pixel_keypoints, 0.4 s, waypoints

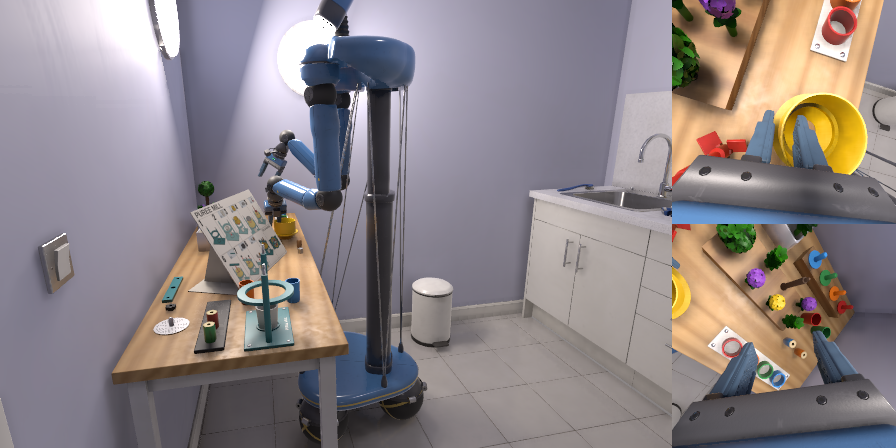R -337 -223 1937, -47 83 29, -82 -54 20, 70. L -282 -5 1814, -13 72 68, 95 -10 29, 26. Base. Camera 526, -2 -97 -25

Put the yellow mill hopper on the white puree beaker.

R441399500 L439468500440497498436498502 B500500500
